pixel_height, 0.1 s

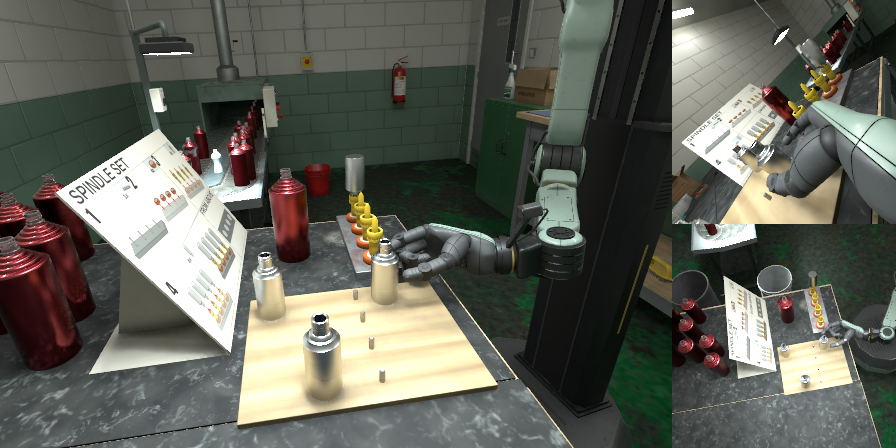R 91 323 549, -88 13 -45, -45 0 89, 36, tips 19 18 148, 19 94 150, 8 52 89, -13 48 80. Base. Camera 391, -2 41 91, 100 4 0

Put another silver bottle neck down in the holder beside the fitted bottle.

R391268061500500500493t500504500i500495500m500500500r500500500 B500500500
